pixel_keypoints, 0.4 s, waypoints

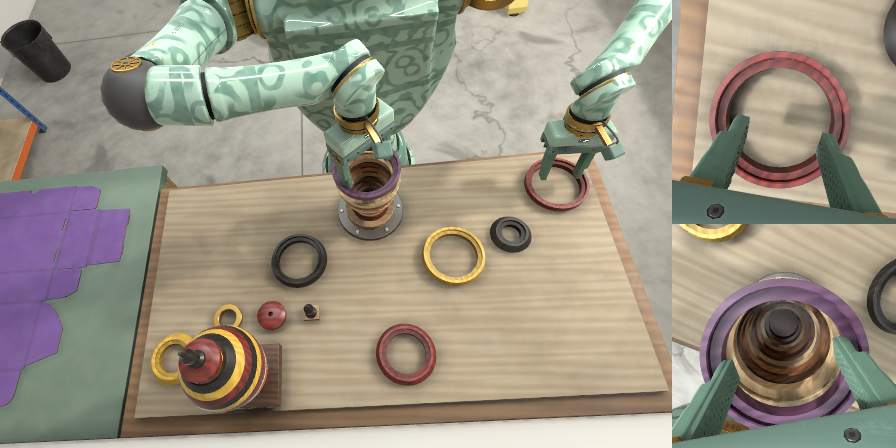R 55 -104 744, 16 49 85, -78 59 -20, 78. L 465 -107 840, 11 60 79, -99 4 11, 56. Base. Camera 1679, -11 -43 -90

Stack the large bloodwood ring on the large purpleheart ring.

R522345503552391503509440502 L743355506703424505742421505 B500500500
